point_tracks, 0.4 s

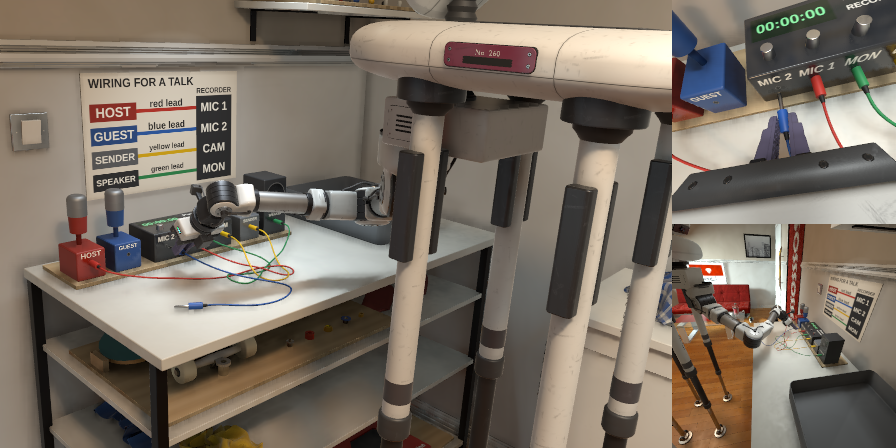R -376 60 1603, -56 52 65, 68 -17 71, 14. Base. Camera 600, 5 -96 -29
0: (201.1, 222.0, 1.525)
1: (174.1, 248.9, 1.591)
2: (185.9, 246.3, 1.615)
base: (0.000, 0.000, 0.000)

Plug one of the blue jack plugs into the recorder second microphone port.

0: (197.9, 220.8, 1.534)
1: (173.5, 247.0, 1.604)
2: (180.5, 245.5, 1.619)
